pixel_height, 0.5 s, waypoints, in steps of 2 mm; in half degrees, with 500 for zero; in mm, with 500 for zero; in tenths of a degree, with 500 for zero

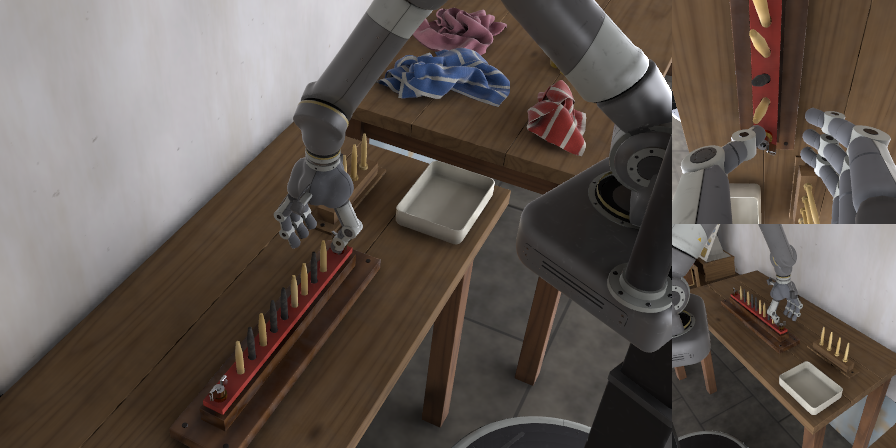R -21 1029 1142, -3 100 2, -87 -3 48, 50, tips 0 -37 176, 30 36 178, 0 36 178, -30 36 178. Base. Camera 1965, 1 66 75, 100 -1 0

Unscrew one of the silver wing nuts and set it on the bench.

R335235467500500500501t500499500i500500500m500500500r500500500 B500500500
